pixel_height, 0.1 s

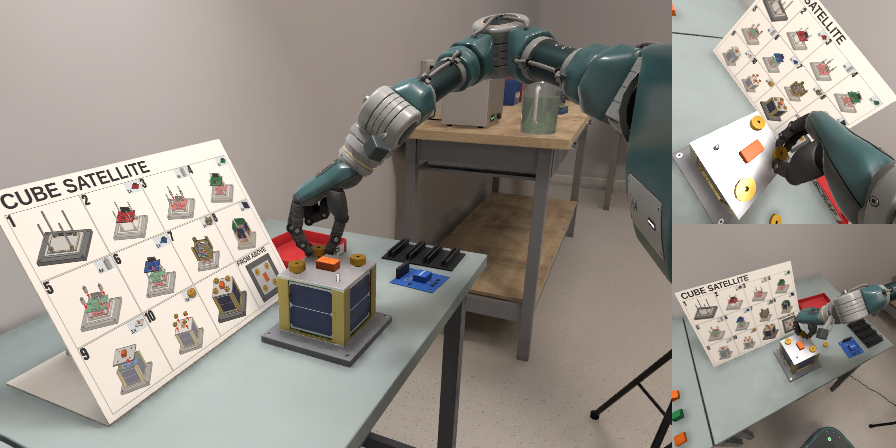R -28 295 791, 0 100 0, -100 0 7, 17, tips 16 31 124, 24 63 125, 7 64 125, -10 42 57, -22 41 51. Base. Camera 420, 0 31 95, 100 1 0

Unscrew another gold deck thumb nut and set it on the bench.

R318243128500460501485t499512496i499492498m500492497r500500500l501499500 B500500500
